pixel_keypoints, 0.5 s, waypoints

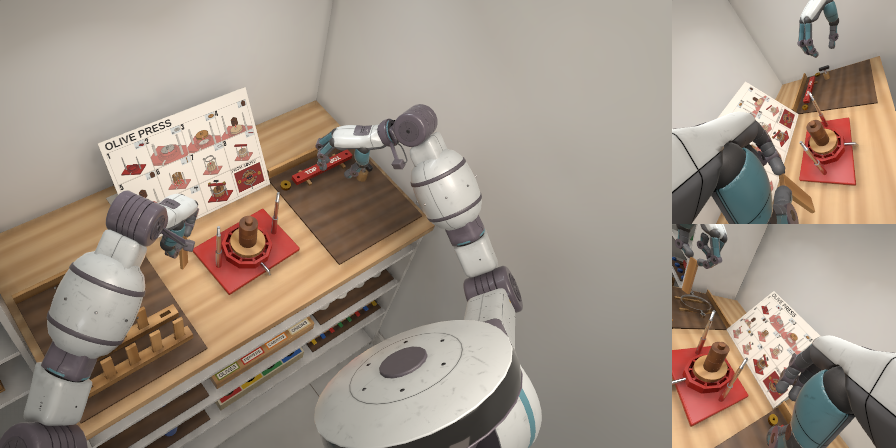R 3 -146 1561, -31 51 80, -90 -42 -8, 45, tips 22 25 153, 34 90 155, 9 91 154. L -341 36 1353, -15 58 80, -27 76 -59, 8, tips 24 -37 133, 27 -76 136, 8 -56 78. Base. Camera 1430, 15 -58 -80

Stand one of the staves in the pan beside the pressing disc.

R516370500511420500490406500t500500500i500500500m500500500 L392403538392458539391449534t500494498i501506497m500500500 B500500500
